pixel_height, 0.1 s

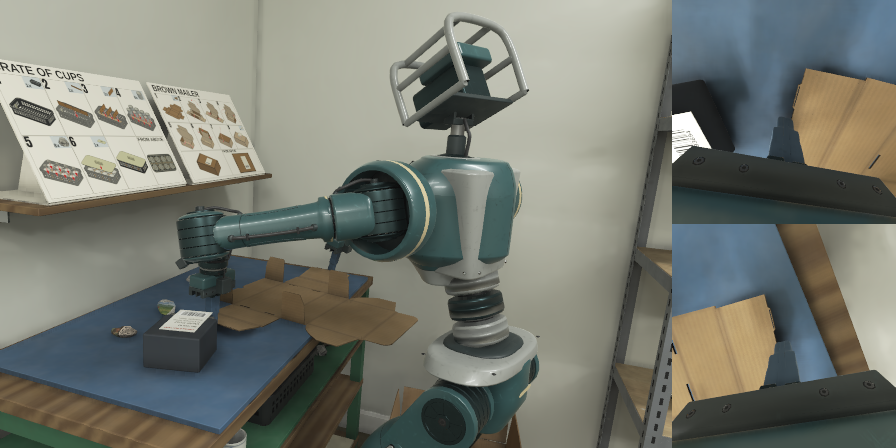R 14 473 1625, -22 96 15, 50 -2 87, 0. L -275 475 1117, 0 100 -2, 49 2 87, 0. Base. Camera 518, 1 19 98, 100 -6 0

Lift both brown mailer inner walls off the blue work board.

R329262063498499501503 L216309062502500499500 B500500500
